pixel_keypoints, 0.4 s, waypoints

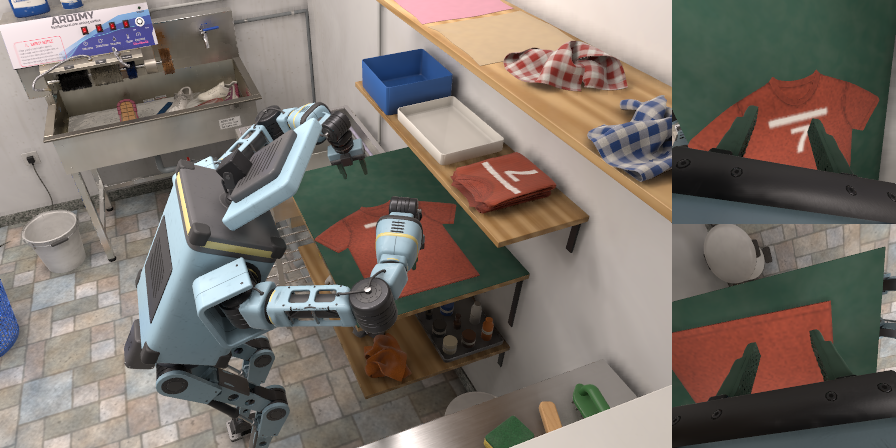R 187 126 1566, 5 78 63, -94 25 -22, 59. L 62 -169 1816, 30 60 74, 95 -19 -23, 59. Base. Camera 2092, -5 -77 -64

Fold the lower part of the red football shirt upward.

R565518502576561501553570502 L514400520528438522509445510 B500500500
